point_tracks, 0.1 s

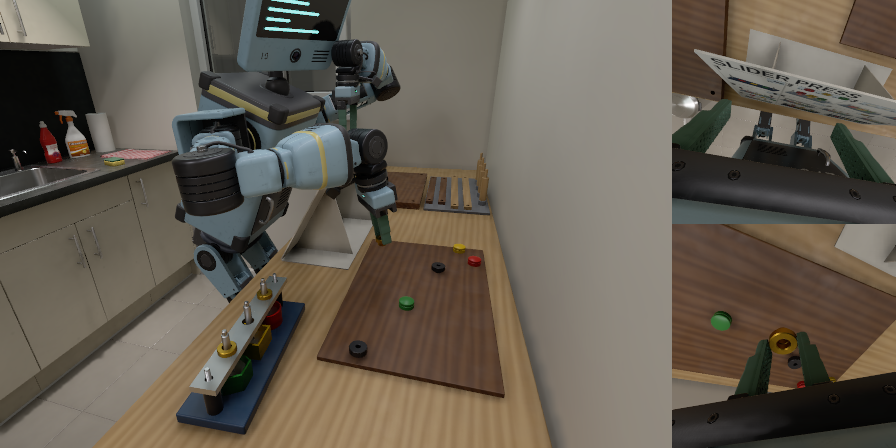R 105 25 814, 23 87 44, -28 -37 88, 29. L 38 -294 1106, 3 92 39, -29 38 -88, 110. Base. Camera 478, -3 -92 -39
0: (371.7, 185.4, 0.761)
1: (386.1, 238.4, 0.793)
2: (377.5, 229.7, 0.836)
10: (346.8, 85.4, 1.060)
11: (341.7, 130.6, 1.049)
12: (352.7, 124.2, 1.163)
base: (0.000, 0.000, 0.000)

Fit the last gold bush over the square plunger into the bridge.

0: (354.2, 188.0, 0.729)
1: (369.2, 242.7, 0.762)
2: (362.1, 234.4, 0.801)
10: (346.8, 85.5, 1.060)
11: (341.7, 130.7, 1.049)
12: (352.7, 124.3, 1.164)
